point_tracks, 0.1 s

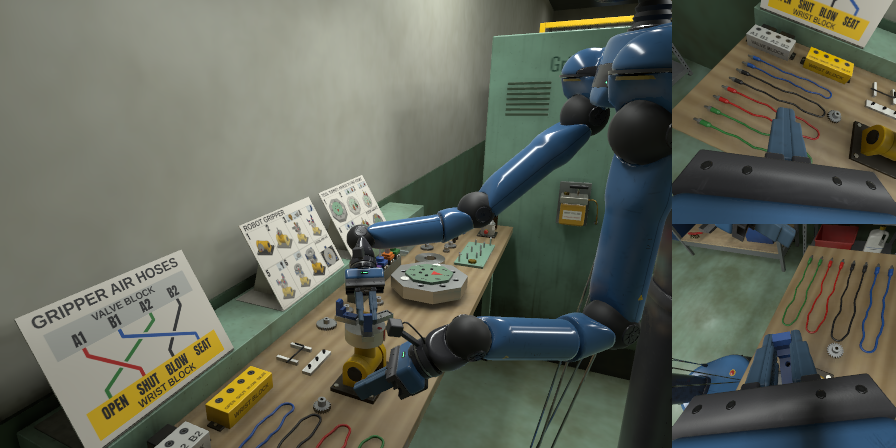R 75 223 1071, 4 82 -56, -100 4 -2, 20. L 51 310 847, -79 52 33, 21 -28 94, 0. Base. Camera 1542, -3 -96 -29
0: (362.7, 272.1, 1.139)
1: (374.9, 316.6, 1.072)
2: (358.2, 317.3, 1.071)
10: (416.4, 361.8, 0.807)
11: (363.0, 385.2, 0.856)
12: (361.4, 391.9, 0.838)
base: (0.000, 0.000, 0.000)

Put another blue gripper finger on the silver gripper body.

0: (362.4, 272.5, 1.141)
1: (370.4, 317.3, 1.074)
2: (362.0, 317.6, 1.073)
10: (417.0, 361.6, 0.807)
11: (363.5, 385.0, 0.856)
12: (361.9, 391.7, 0.837)
